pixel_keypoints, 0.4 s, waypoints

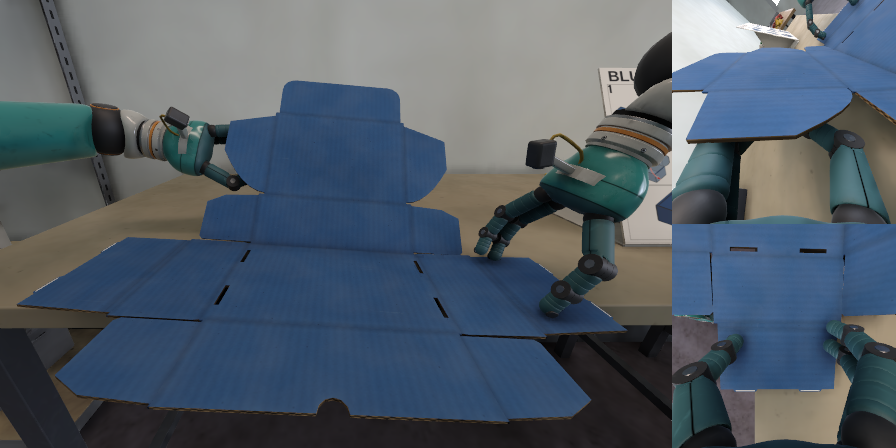R 215 55 325, -44 83 35, -7 -41 91, 92, tips 0 -55 145, 12 54 147, -12 53 146. L -119 -103 459, 97 17 18, -12 96 -27, 16, tips 0 17 145, 12 -16 147, -12 -16 147. Base. Head 0 22. Camera 973, 0 -93 -37

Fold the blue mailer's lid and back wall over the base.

R754448514719632499653546513t500500500i500500500m500503501 L341350427418401421425363401t500500501i500500500m500500500 B501500500
